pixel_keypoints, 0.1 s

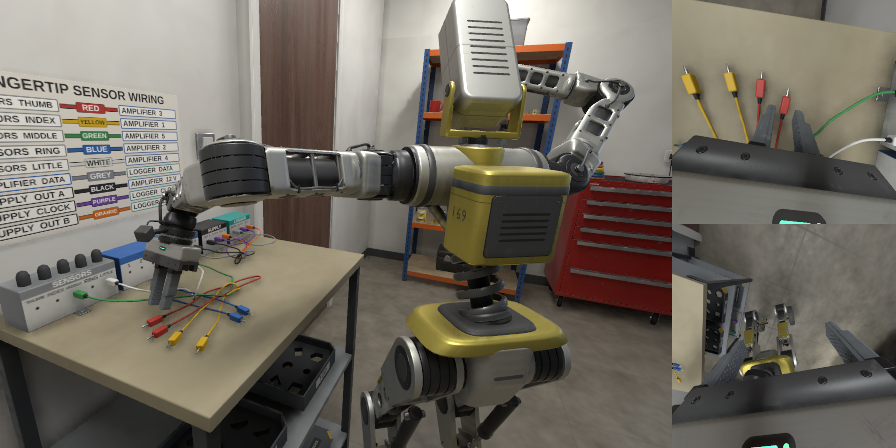R 418 -213 966, -4 96 27, 98 -1 20, 110. L -355 156 675, -21 97 -7, -87 -16 46, 25. Base. Camera 388, 4 -96 -27

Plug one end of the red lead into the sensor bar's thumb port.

R649324500 L337540502316622502330631502 B500500500
